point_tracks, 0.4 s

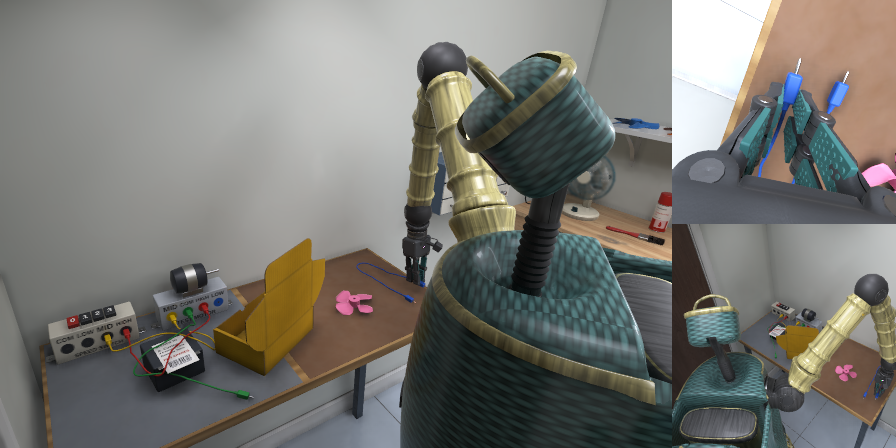R 267 178 1466, 3 94 35, -75 25 -62, 13. Base. Camera 820, 3 -91 -42
0: (415.8, 243.0, 1.425)
1: (417.8, 274.5, 1.476)
2: (411.5, 277.7, 1.456)
base: (0.000, 0.000, 0.000)

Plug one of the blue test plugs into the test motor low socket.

0: (408.7, 213.1, 1.401)
1: (409.7, 246.0, 1.452)
2: (407.2, 248.3, 1.437)
